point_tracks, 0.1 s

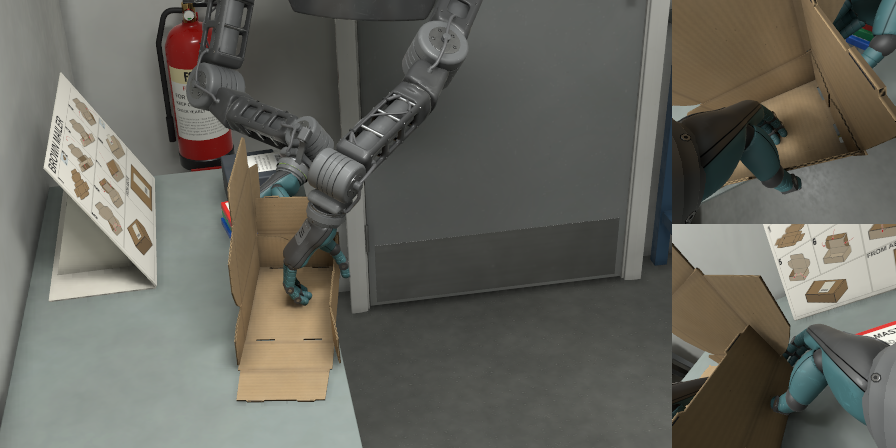R -117 27 1972, 19 86 -47, -97 23 3, 58, tips 10 9 123, 21 82 125, 4 83 125, -12 82 122. L -25 101 1898, 37 74 56, 91 -42 -4, 62, tips 14 -3 124, 22 -82 124, 4 -77 126, -12 -85 122. Base. Camera 1897, -5 -86 -51
0: (260.0, 182.0, 2.028)
1: (291.2, 233.0, 1.971)
2: (249.3, 242.8, 1.973)
3: (0.010, 0.009, 0.123)
4: (0.021, 0.082, 0.125)
5: (0.004, 0.083, 0.125)
6: (-0.012, 0.082, 0.122)
10: (293.8, 230.2, 1.830)
11: (341.7, 271.3, 1.896)
12: (299.1, 290.7, 1.899)
13: (0.014, -0.003, 0.124)
14: (0.022, -0.082, 0.124)
15: (0.004, -0.077, 0.126)
16: (-0.012, -0.085, 0.122)
base: (0.000, 0.000, 0.000)

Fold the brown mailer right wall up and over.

0: (275.8, 180.5, 2.025)
1: (290.4, 236.8, 1.964)
2: (257.1, 239.5, 1.974)
3: (0.015, 0.019, 0.124)
4: (0.020, 0.077, 0.125)
5: (0.004, 0.080, 0.125)
6: (-0.012, 0.077, 0.122)
10: (299.5, 240.7, 1.851)
11: (350.7, 277.2, 1.915)
12: (310.4, 299.0, 1.921)
13: (0.016, -0.012, 0.125)
14: (0.021, -0.087, 0.126)
15: (0.004, -0.088, 0.126)
16: (-0.012, -0.087, 0.122)
